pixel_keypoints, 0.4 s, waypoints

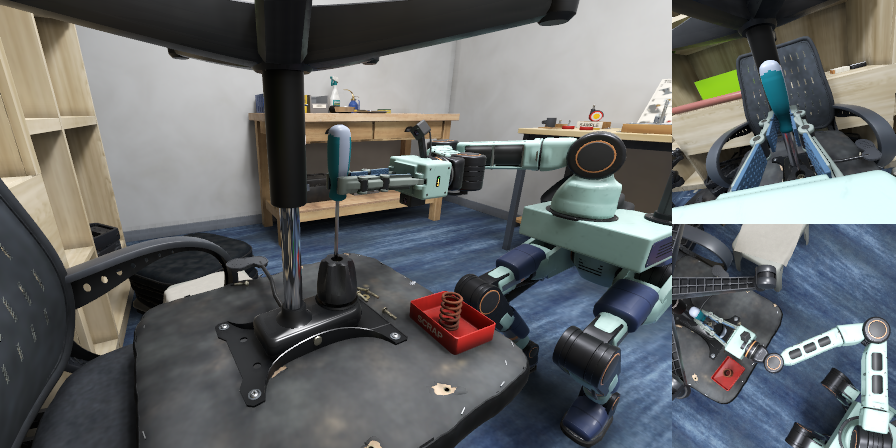R 13 -64 492, -87 14 -48, -50 -31 81, 21. Base. Camera 886, 0 -94 -33

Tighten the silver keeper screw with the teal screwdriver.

R535421580510437533499435483 B500500500
